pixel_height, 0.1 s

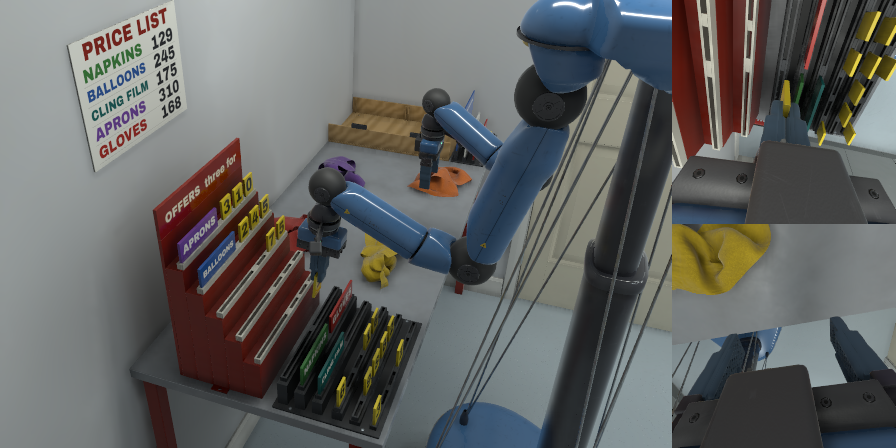R 273 885 1633, 0 100 0, 34 0 94, 94. L -30 859 1134, -8 100 3, 94 9 -34, 5. Base. Camera 1097, 1 54 84, 100 -1 0

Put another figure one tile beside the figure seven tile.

L300257262502500503495 B500500500
